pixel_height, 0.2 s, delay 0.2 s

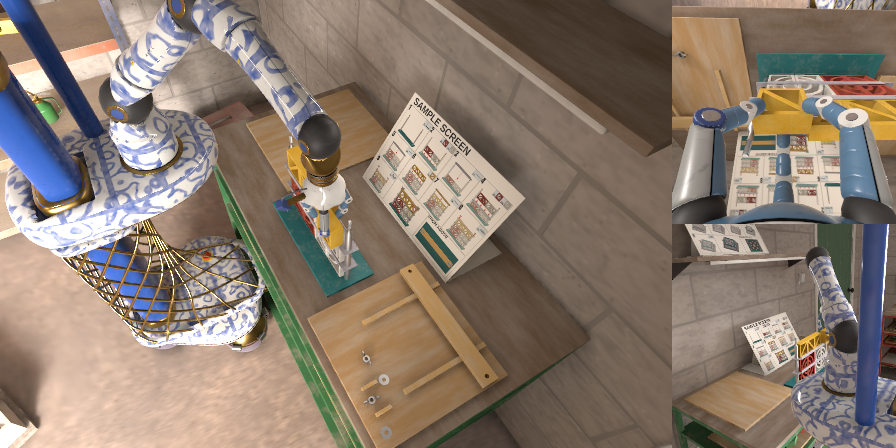R -17 754 555, 3 100 5, 1 -5 100, 45, tips 0 -32 147, 28 16 147, -24 13 148. Base. Camera 992, 0 81 58, 100 0 0

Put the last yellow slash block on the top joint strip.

R333214238500500500485t500503499i493503499m515491494 B500500500
